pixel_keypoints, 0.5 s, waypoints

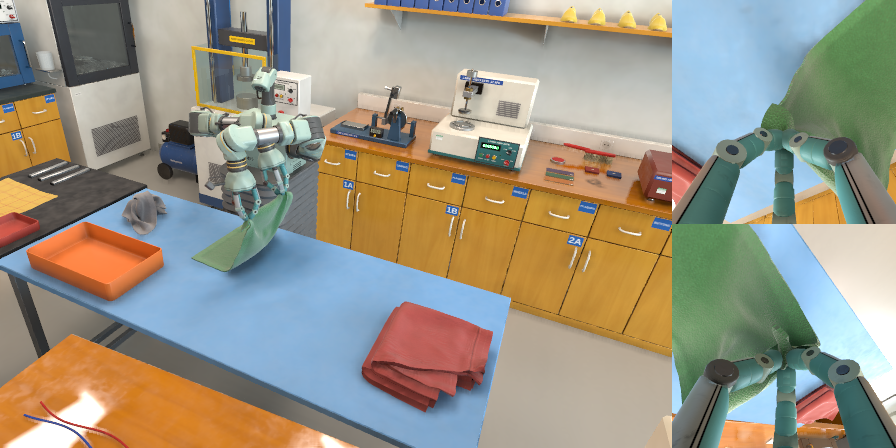R -192 -114 1605, 26 90 33, 94 -17 -29, 4, tips 0 -10 147, 10 5 146, -6 6 147. L -283 -26 1441, 8 92 39, -75 -20 63, 0, tips 0 4 145, 4 -4 146, -12 -7 146. Base. Camera 940, 5 -87 -50

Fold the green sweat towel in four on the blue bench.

R436421513441472513457465505t500533475i462479463m536476461 L408453511408504520421510501t500470477i466522462m537521465 B500500500
